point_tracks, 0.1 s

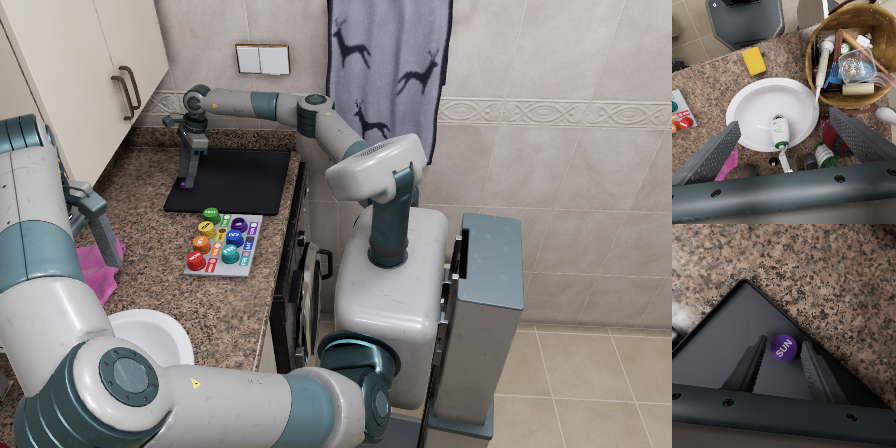R -457 -139 1651, -28 81 51, -50 -58 64, 51. L -371 103 812, 1 74 67, -22 66 -72, 128. Base. Camera 1918, -1 -74 -67
0: (190.6, 142.4, 1.589)
1: (188.5, 183.6, 1.628)
2: (181.0, 171.4, 1.673)
10: (59.1, 233.2, 0.732)
11: (58.6, 331.2, 0.759)
12: (112.8, 256.9, 0.866)
base: (0.000, 0.000, 0.000)

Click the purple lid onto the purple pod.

0: (191.5, 146.8, 1.601)
1: (189.5, 187.6, 1.639)
2: (182.0, 175.4, 1.685)
10: (59.0, 233.2, 0.732)
11: (58.5, 331.2, 0.759)
12: (112.7, 256.9, 0.866)
